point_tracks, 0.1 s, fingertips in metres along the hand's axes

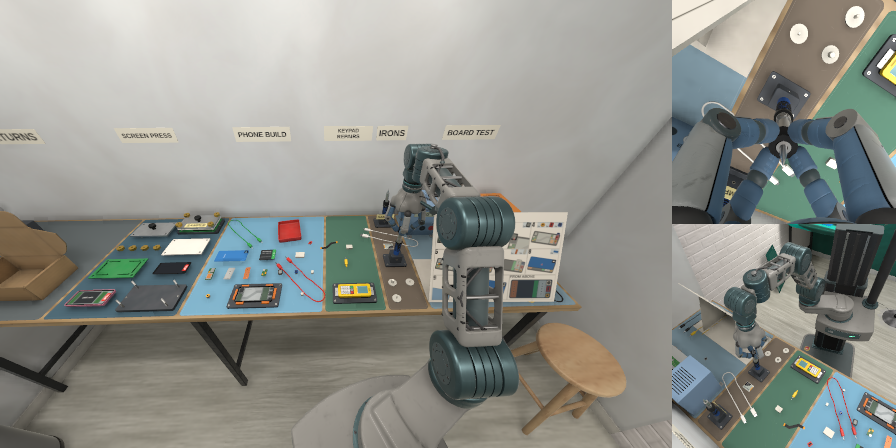R 234 15 790, 0 78 63, -97 -14 18, 19, tips 0 -19 156, 18 0 156, 0 19 157, -20 0 156. Camera 1499, 0 -78 -63
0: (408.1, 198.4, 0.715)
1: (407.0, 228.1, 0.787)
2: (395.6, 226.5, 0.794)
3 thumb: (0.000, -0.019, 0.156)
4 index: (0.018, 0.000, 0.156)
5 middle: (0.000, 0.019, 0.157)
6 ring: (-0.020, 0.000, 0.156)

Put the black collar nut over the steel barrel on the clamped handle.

0: (407.8, 199.9, 0.719)
1: (404.5, 229.0, 0.791)
2: (397.5, 228.0, 0.796)
3 thumb: (0.000, -0.006, 0.149)
4 index: (-0.003, 0.000, 0.144)
5 middle: (0.000, -0.003, 0.144)
6 ring: (0.001, 0.000, 0.144)
